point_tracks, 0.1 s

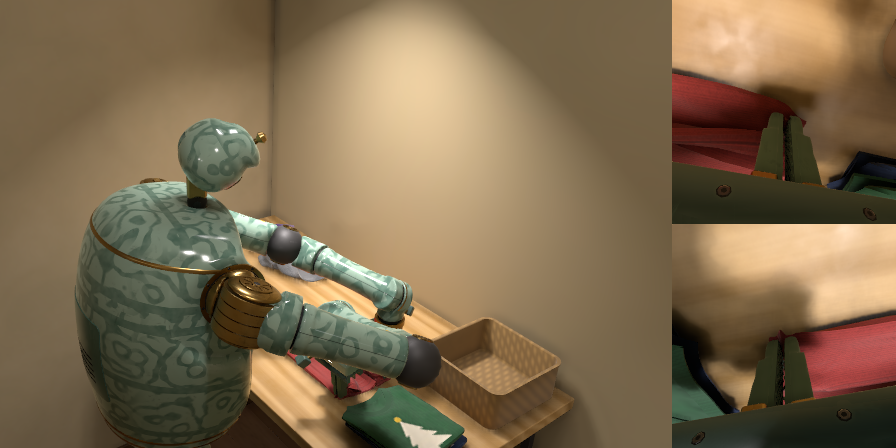R 9 379 1620, 5 85 52, -66 -36 66, 4. L 115 350 1695, -6 91 42, 64 36 -68, 4. Base. Camera 1041, 6 -91 -42
0: (336.3, 349.6, 1.557)
1: (342.6, 392.2, 1.612)
2: (335.6, 386.7, 1.628)
10: (387.7, 327.3, 1.644)
11: (386.7, 372.4, 1.686)
12: (379.7, 367.3, 1.703)
base: (0.000, 0.000, 0.000)

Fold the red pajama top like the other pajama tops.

0: (336.6, 348.5, 1.556)
1: (343.2, 391.5, 1.611)
2: (335.5, 385.5, 1.628)
10: (387.8, 325.7, 1.644)
11: (386.2, 370.3, 1.688)
12: (380.5, 366.2, 1.701)
